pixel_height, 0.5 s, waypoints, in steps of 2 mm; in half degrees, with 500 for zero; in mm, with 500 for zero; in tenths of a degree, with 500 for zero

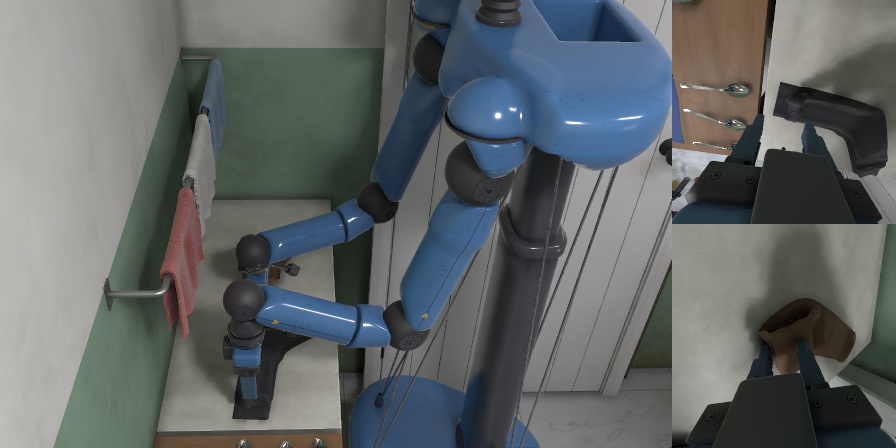R -163 1207 1332, 1 82 57, 2 -57 82, 36. L -150 1129 933, 0 100 0, -3 0 100, 55. Base. Camera 2014, 1 62 79, 100 -2 0

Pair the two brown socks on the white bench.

R261274401501500500490 L249379442500500500500 B500500500
